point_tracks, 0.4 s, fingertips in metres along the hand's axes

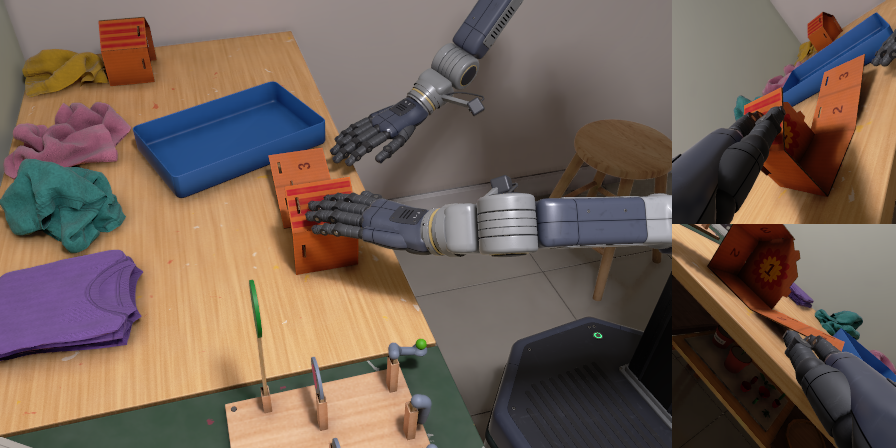R 84 -102 1202, -29 85 44, -77 7 -64, 29, tips 55 104 74, 27 143 96, 5 153 102, -17 145 97, -40 123 85. L 52 42 918, -31 57 76, 79 60 -13, 29, tips 55 -104 74, 27 -143 97, 4 -154 102, -18 -145 98, -40 -123 85. Base. Camera 1401, -2 -76 -65
0: (401.0, 109.4, 1.149)
1: (389.0, 168.5, 1.218)
2: (370.0, 168.9, 1.186)
3 thumb: (0.055, 0.104, 0.074)
4 index: (0.027, 0.143, 0.096)
5 middle: (0.005, 0.153, 0.102)
6 ring: (-0.017, 0.145, 0.097)
7 little: (-0.040, 0.123, 0.085)
10: (403.8, 202.8, 0.827)
11: (384.8, 263.0, 0.915)
12: (357.6, 242.1, 0.922)
13 thumb: (0.055, -0.104, 0.074)
14 index: (0.027, -0.143, 0.097)
15 middle: (0.004, -0.154, 0.102)
16 ring: (-0.018, -0.145, 0.098)
17 little: (-0.040, -0.123, 0.085)
base: (0.000, 0.000, 0.000)

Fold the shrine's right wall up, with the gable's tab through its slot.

0: (367.5, 123.1, 1.153)
1: (357.6, 181.3, 1.221)
2: (337.9, 182.1, 1.190)
5 middle: (0.005, 0.153, 0.103)
6 ring: (-0.017, 0.144, 0.098)
7 little: (-0.040, 0.122, 0.086)
10: (403.3, 203.1, 0.828)
11: (384.4, 263.2, 0.916)
12: (358.0, 243.0, 0.922)
14 index: (0.027, -0.140, 0.100)
15 middle: (0.004, -0.153, 0.102)
16 ring: (-0.018, -0.144, 0.097)
